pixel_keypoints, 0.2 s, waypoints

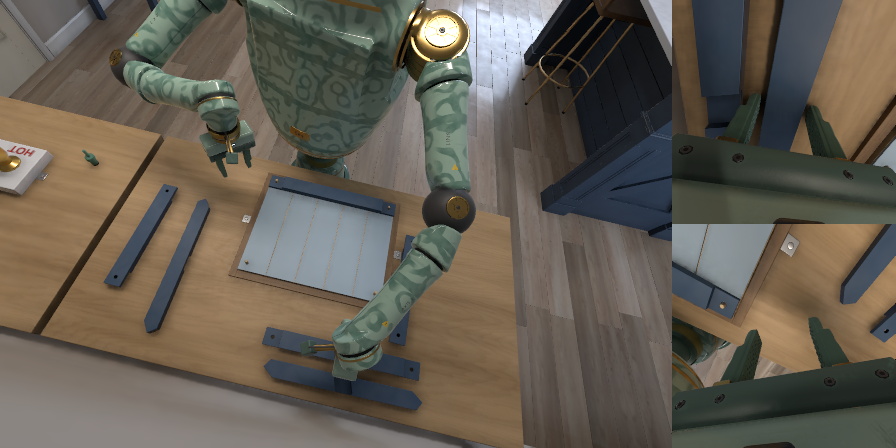R -260 -148 797, -10 46 88, -84 44 -33, 56. L 16 304 724, -10 45 89, 21 -86 46, 53. Base. Camera 794, 10 -45 -89

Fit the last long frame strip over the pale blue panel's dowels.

R390364500 L512682501507676491504705509 B500500500
